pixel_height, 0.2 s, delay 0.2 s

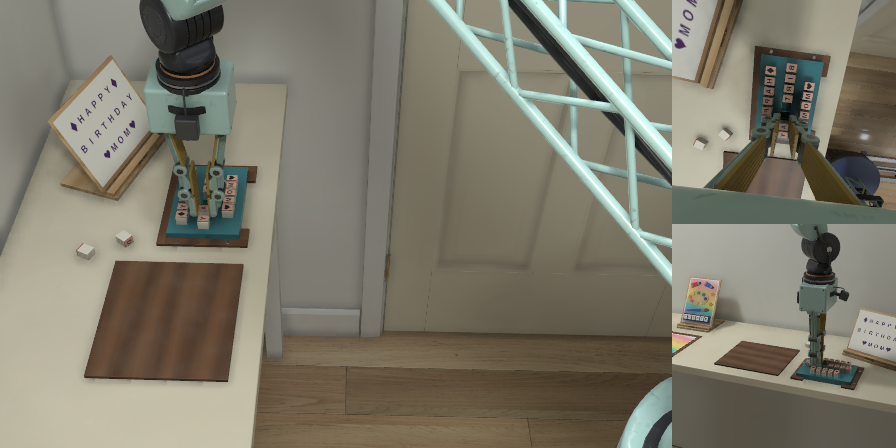R -201 986 1061, -1 100 0, 100 0 -3, 17. Base. Camera 1035, 1 70 71, 100 -1 0

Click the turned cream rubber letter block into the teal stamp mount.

R204200048500500500492 B500500500
